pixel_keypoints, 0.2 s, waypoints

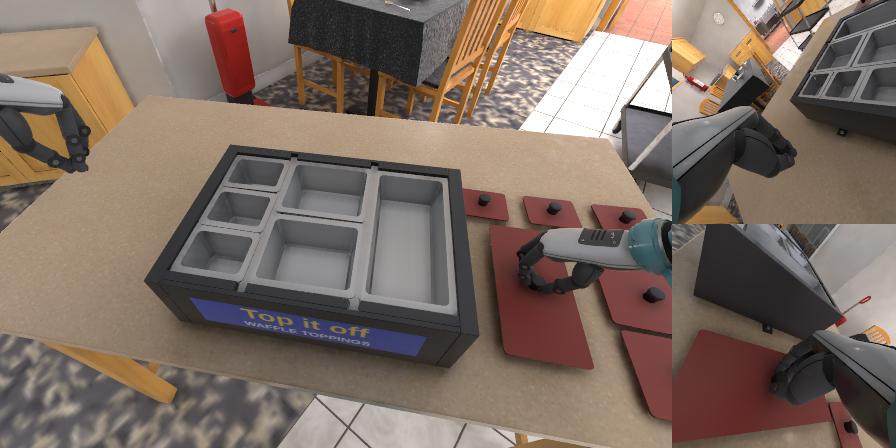R 315 90 493, 0 64 77, -74 -52 42, 12, tips 15 35 124, 22 63 125, 4 61 125. L -349 -82 425, 0 64 77, -57 63 -53, 0, tips 13 -42 123, 22 -50 126, 4 -52 125. Base. Head 0 50. Camera 459, 0 -64 -77

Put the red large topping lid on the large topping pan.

R765483424719571443704559434t501509497i500492498m500496499 L166271500t501498500i500501500m500501500 B500500500 E501500
